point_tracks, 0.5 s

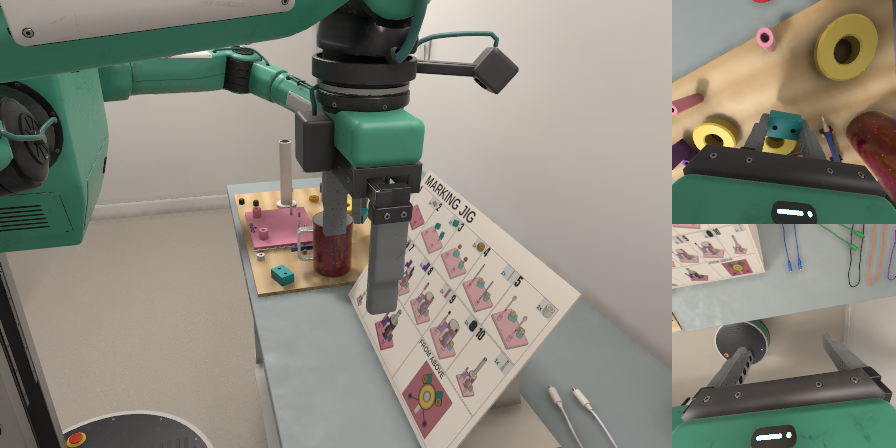R 15 24 392, -2 89 45, 27 43 -86, 110. L 58 -24 1199, -1 90 45, -32 42 -85, 43. Base. Camera 579, 2 -90 -44
0: (361.3, 102.0, 0.338)
1: (332.3, 218.1, 0.448)
2: (383.5, 298.7, 0.336)
10: (360.2, 166.8, 1.146)
11: (355.0, 218.5, 1.173)
12: (362.2, 208.1, 1.226)
base: (0.000, 0.000, 0.000)

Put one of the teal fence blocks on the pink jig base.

0: (360.3, 101.6, 0.339)
1: (331.8, 217.9, 0.448)
2: (382.7, 298.1, 0.336)
10: (318.4, 158.4, 1.133)
11: (312.3, 209.6, 1.165)
12: (323.7, 201.6, 1.208)
